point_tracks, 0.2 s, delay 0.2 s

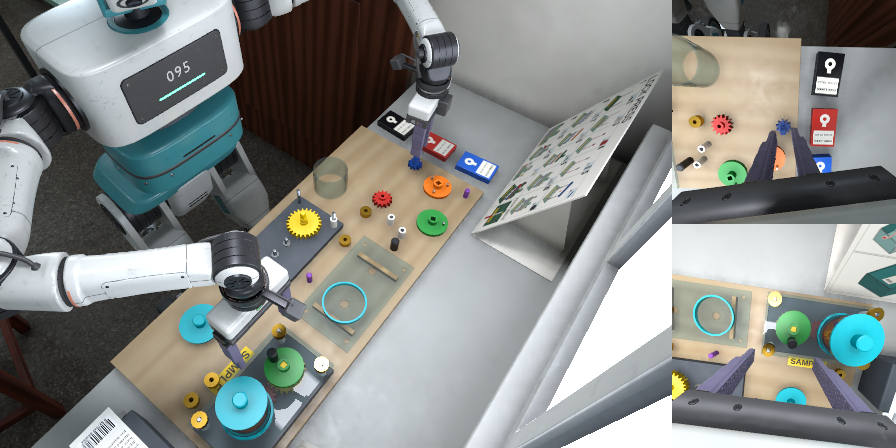R -128 194 842, 1 57 82, -62 65 -44, 106. L 195 -183 1130, 0 57 82, 48 -72 50, 26. Base. Camera 909, 0 -57 -82
0: (251.1, 304.6, 0.743)
1: (285.4, 307.9, 0.870)
2: (235.7, 362.4, 0.813)
10: (426.5, 105.5, 1.031)
11: (422.2, 138.5, 1.142)
12: (414.5, 151.3, 1.118)
base: (0.000, 0.000, 0.000)

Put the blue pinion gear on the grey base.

0: (251.2, 304.6, 0.743)
1: (285.4, 307.9, 0.870)
2: (235.7, 362.4, 0.814)
10: (424.1, 113.5, 1.048)
11: (420.2, 145.3, 1.159)
12: (412.4, 158.0, 1.136)
